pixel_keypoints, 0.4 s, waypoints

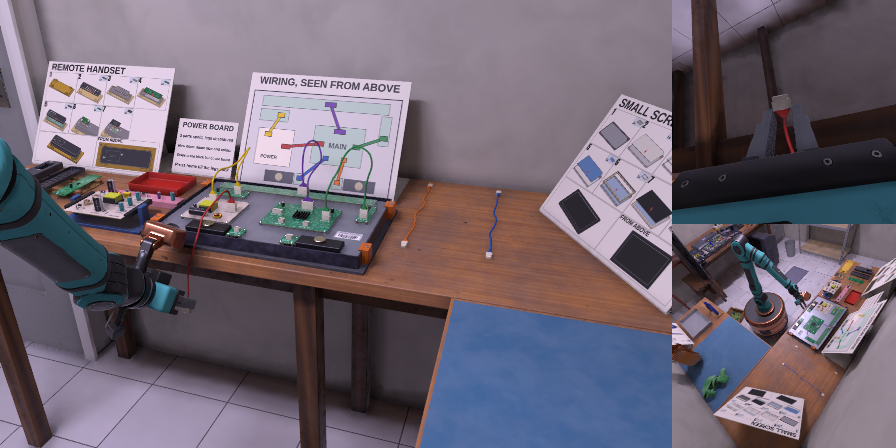R -308 158 1138, 40 28 88, -86 -21 46, 21. Base. Camera 1347, -1 -90 -44

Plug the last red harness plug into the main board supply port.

R301495435344536442336533434 B500500500
